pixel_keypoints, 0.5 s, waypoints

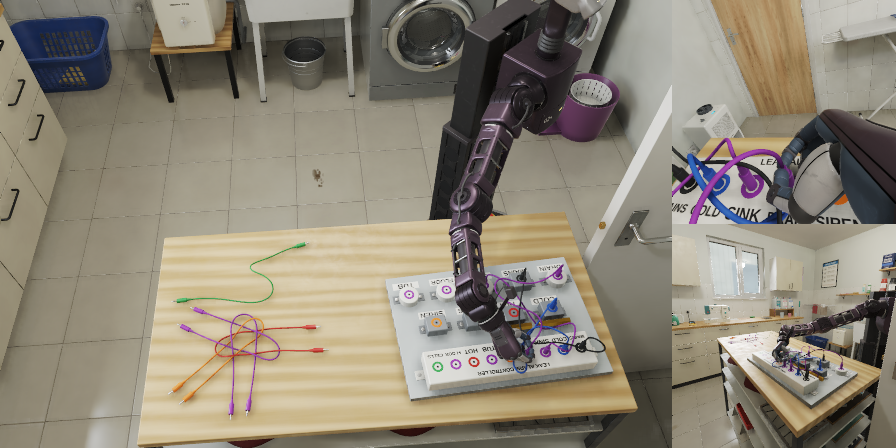R 467 302 1449, 82 33 47, -2 83 -55, 0, tips 14 29 89, 16 41 90, 6 37 53, -8 36 47, -18 35 43. Base. Camera 1427, -3 -61 -79

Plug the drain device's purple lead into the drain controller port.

R654668497688676500690697494t500492502i498518502m500500509r500498506l501498505 B500500500
